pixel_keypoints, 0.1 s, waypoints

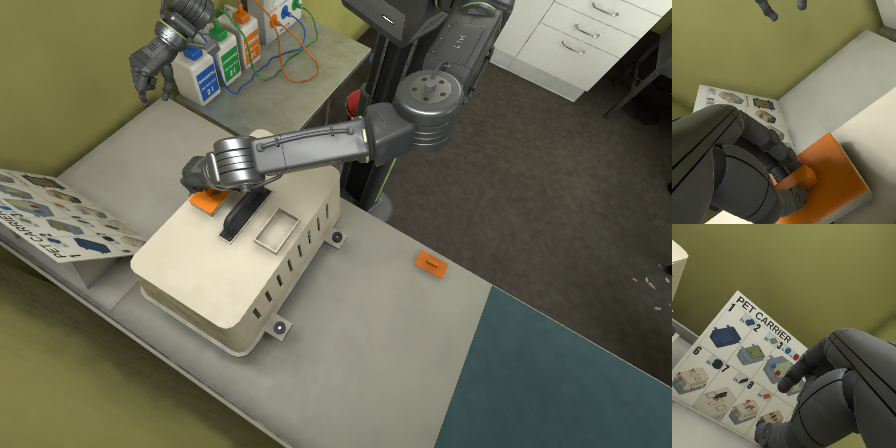R -390 -272 708, -32 62 71, -56 48 -67, 18, tips 12 18 105, 12 61 105, 6 37 62, -8 34 55, -18 33 50. L -252 -76 667, -15 41 90, 89 45 -6, 7, tips 13 -28 104, 20 -47 105, 5 -48 105, -8 -36 47, -18 -35 43. Base. Camera 903, 12 -44 -89

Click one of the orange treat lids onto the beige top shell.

R314227500328309500312315500t500499500i500500500m500500499r500500500l500500500 L363386487380444490371437489t500499500i500501500m500501500r500501501l500500500 B500500500
